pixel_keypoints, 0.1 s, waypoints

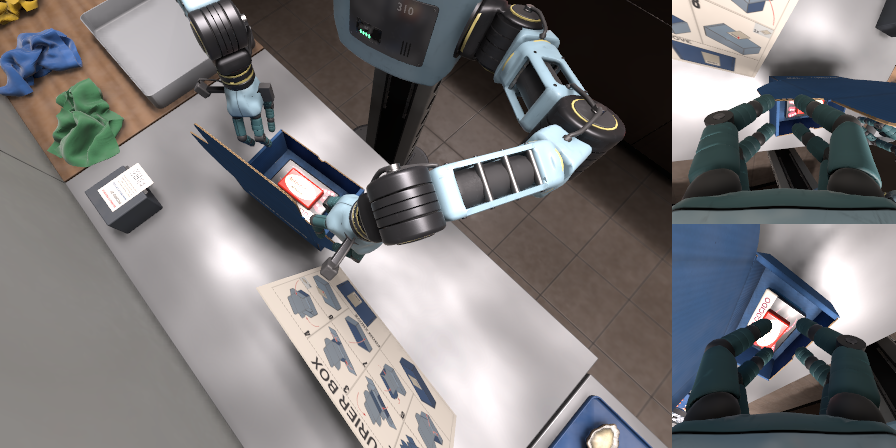R -162 -195 664, 7 45 89, 9 -89 45, 24, tips 19 -20 131, 19 21 131, -19 21 131, -19 -21 132. L 1 13 523, -32 14 94, -75 -64 -16, 19, tips 18 18 131, 19 -17 131, -19 -18 131, -19 17 131. Base. Camera 1577, -2 -31 -95

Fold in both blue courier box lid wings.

R345240440381335438378320441t500502500i500498500m500498500r500502500 L525499496489500497508525499t500500500i500499500m500499500r500500500 B500500500
